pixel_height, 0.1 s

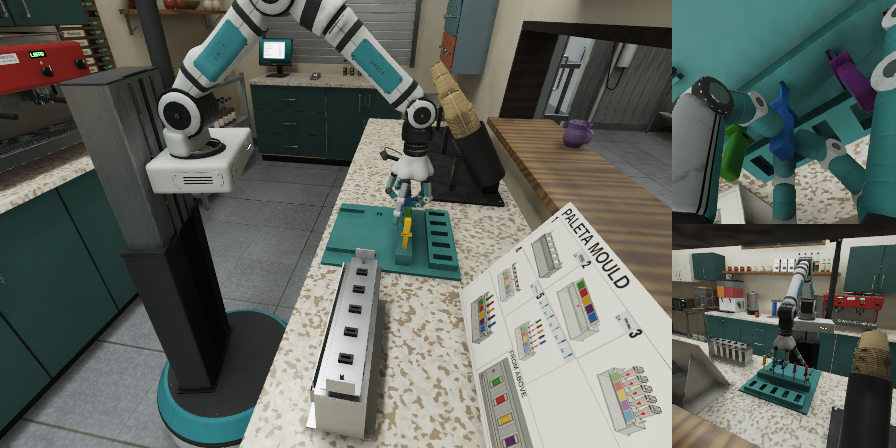R 200 445 798, 0 100 0, 98 0 -19, 13, tips 0 -14 132, 100 -33 140, 8 12 132, -8 12 132, -100 -32 140. Base. Camera 561, 0 54 84, 100 0 0

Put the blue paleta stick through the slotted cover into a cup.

R408193149500500500487t500516487i500500500m491487488r509488489l500500500 B500500500
